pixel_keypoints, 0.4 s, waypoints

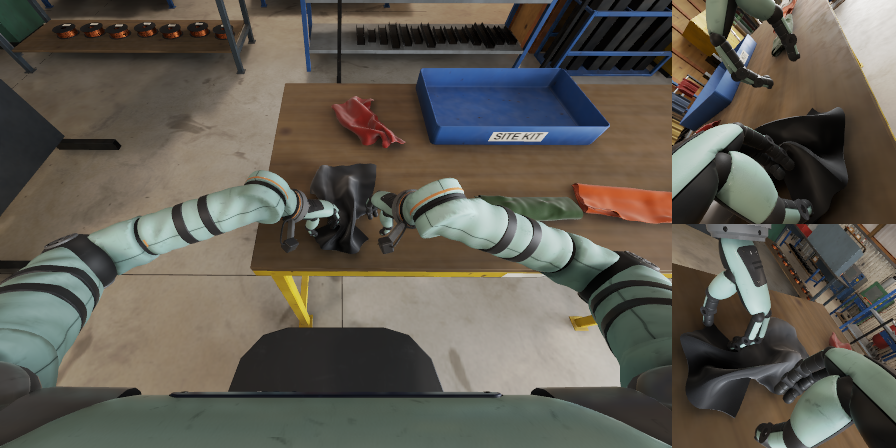R 89 -3 555, -2 51 86, -42 -78 45, 32, tips 13 17 105, 17 61 105, 3 62 105. L -30 10 606, 2 51 86, -85 46 -26, 32, tips 13 -17 104, 18 -62 105, 3 -62 105. Base. Head 0 55. Camera 556, 0 -52 -86

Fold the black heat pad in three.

R551445500545509503535485497t500500500i500500500m500500500 L483461510479513509495499507t500500500i500500500m500500500 B500500500
